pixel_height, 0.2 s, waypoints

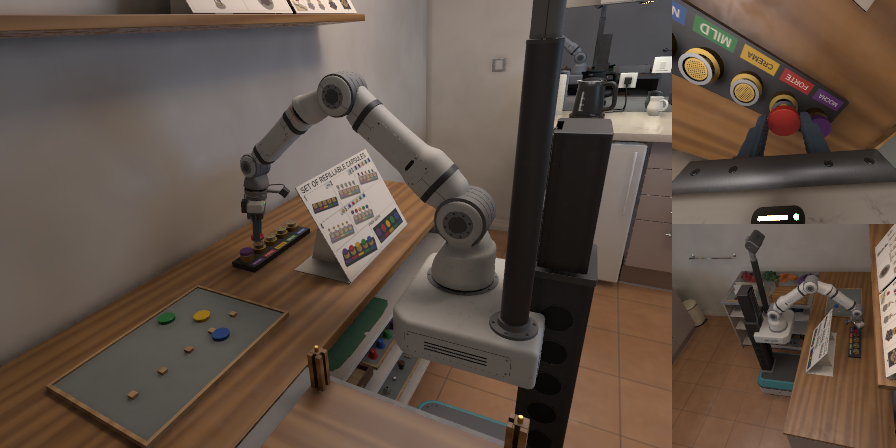R -288 545 1199, -12 99 -2, 8 -1 -100, 40. Base. Camera 625, -3 40 91, 100 8 0

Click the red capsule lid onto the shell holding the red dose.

R258240055500500500490 B500500500
